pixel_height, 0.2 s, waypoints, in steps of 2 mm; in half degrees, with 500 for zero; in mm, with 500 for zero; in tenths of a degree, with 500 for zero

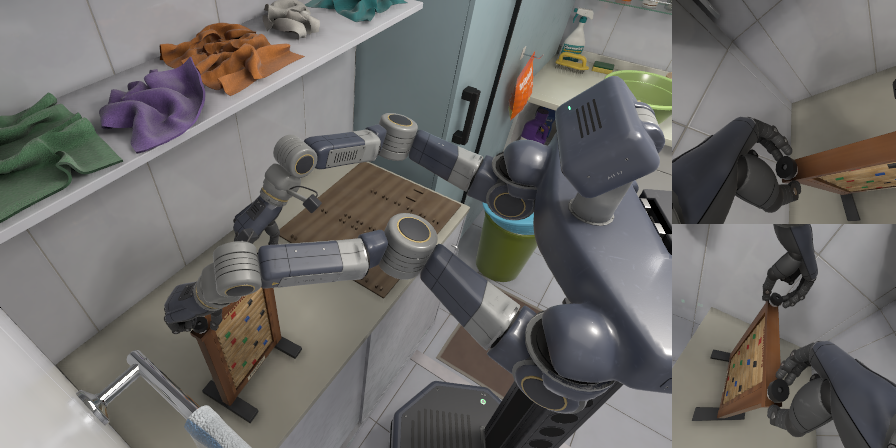R -161 716 625, 0 100 0, -81 0 -59, 34, tips 15 22 124, 24 71 125, 7 71 125, -10 40 66, -22 39 60. L -253 715 457, 0 100 0, 97 0 -23, 34, tips 15 -22 124, 24 -71 125, 6 -71 125, -10 -40 66, -22 -39 60. Base. Camera 1852, 0 70 71, 100 0 0

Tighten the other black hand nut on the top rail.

R260255569500500500498t500502500i500498500m500498500r500500500l500500500 L200321569500500500498t500497500i500502500m500503500l500500500 B500500500
